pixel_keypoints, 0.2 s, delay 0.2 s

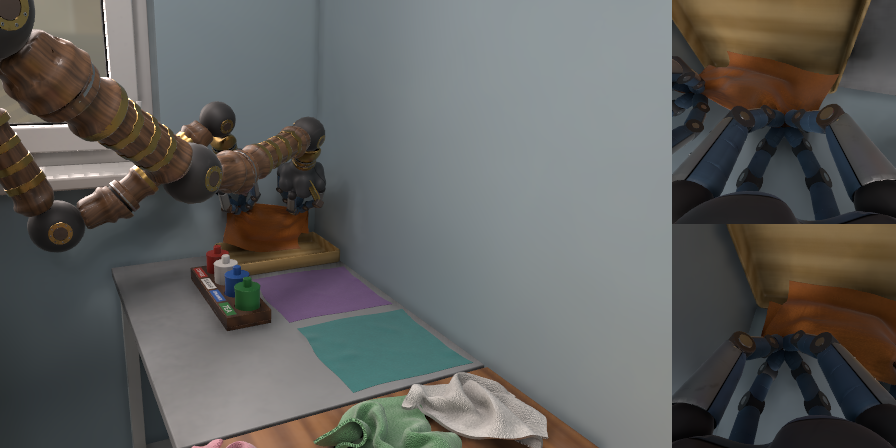R -108 -51 1608, -15 58 80, -92 -37 10, 6, tips 0 -13 179, 11 -2 178, -1 13 178, -12 2 178. L -257 -50 1538, 5 67 74, -30 71 -63, 8, tips 0 15 177, 13 1 177, -1 -13 177, -13 0 177. Base. Camera 1341, 3 -95 -30

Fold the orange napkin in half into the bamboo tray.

R466431495465475495459472494t500504497i495502498m501493497r506498497 L395422499402476501404468497t500500500i497499498m501502499r502500499 B500500500
